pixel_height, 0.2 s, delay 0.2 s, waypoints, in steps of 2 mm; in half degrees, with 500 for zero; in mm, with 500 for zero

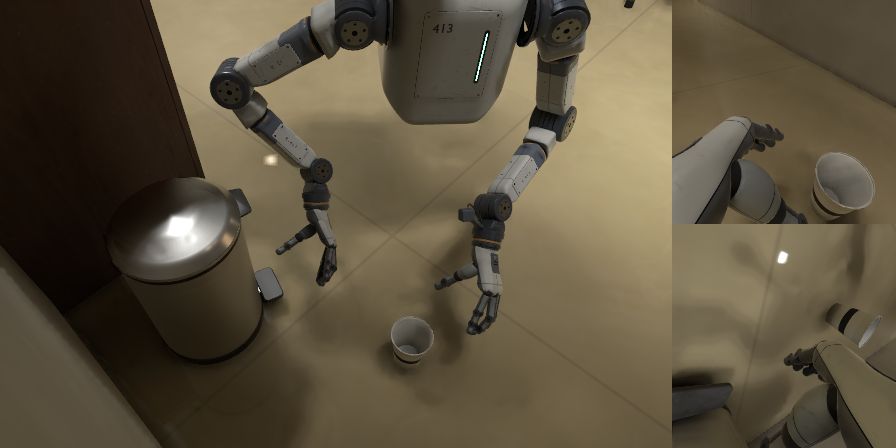R -95 941 651, -60 49 -63, 78 54 -33, 96, tips 16 -12 123, 21 104 125, 4 106 125, -12 106 122, -28 101 104. L 238 908 519, -59 75 -30, -46 0 89, 96, tips 15 12 123, 21 -106 124, 4 -106 125, -13 -107 122, -28 -104 102. Camera 1066, -1 77 63, 100 2 0

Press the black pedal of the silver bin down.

R288260060489539467500t500500499i500502499m500500500r500500500l499503498 L453306078500500500500
